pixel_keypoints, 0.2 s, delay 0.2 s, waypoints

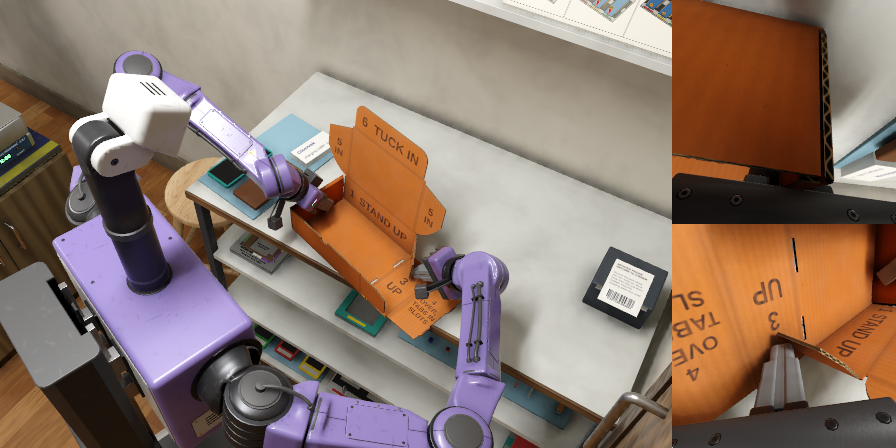R 177 100 1356, -42 4 91, -48 -86 -19, 0. L -28 -50 1474, 46 21 86, -65 -58 49, 13. Base. Camera 1131, 0 -64 -77

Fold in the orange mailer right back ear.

R570558503558559509553548511 L460445500484462498491470502 B500500500
